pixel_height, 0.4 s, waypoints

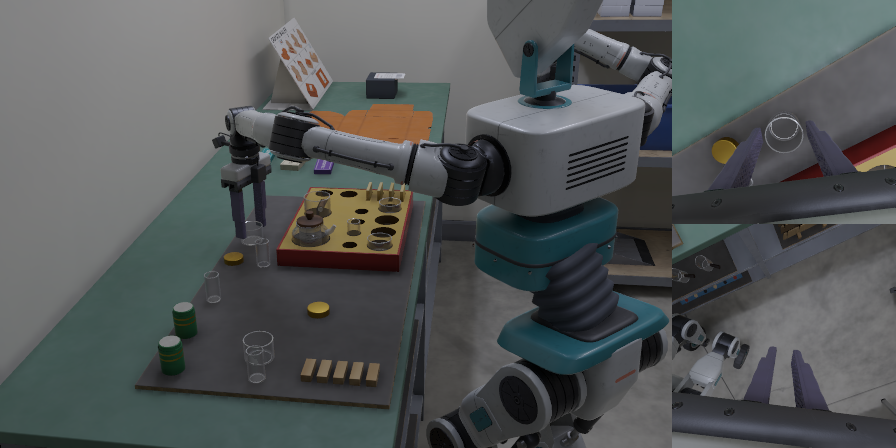R 511 619 1961, 0 100 0, 66 0 75, 24. L -225 756 1665, 0 100 0, 52 0 85, 66. Base. Camera 802, -1 41 91, 100 3 0

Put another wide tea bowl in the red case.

L251224052500500500482 B500500500
